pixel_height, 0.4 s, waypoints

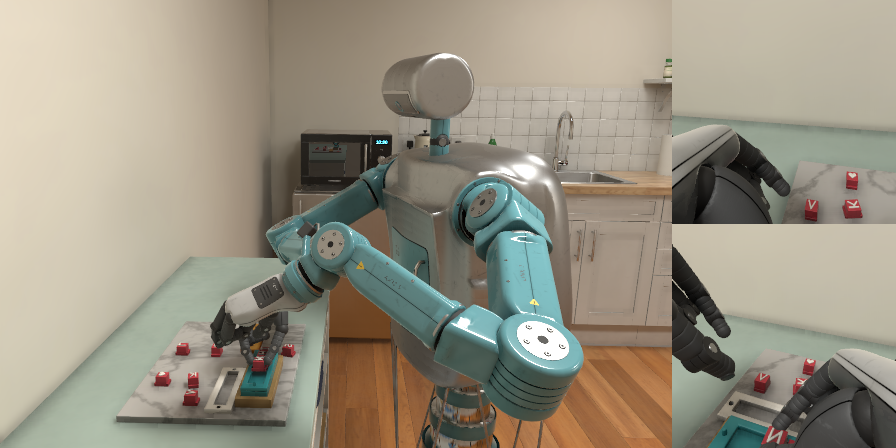R -122 425 834, -3 80 -60, -100 0 4, 4, tips 15 34 124, 15 62 125, 7 45 63. L -144 360 773, -31 82 48, 84 -1 55, 29, tips 15 -16 124, 15 -77 125, 7 -43 74. Base. Camera 490, 0 23 97, 100 -1 0

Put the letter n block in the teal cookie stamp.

R260360057500500500496t501511497i502490497m500500500 L239336130500500500499t500500500i500500500m500500500 B500500500
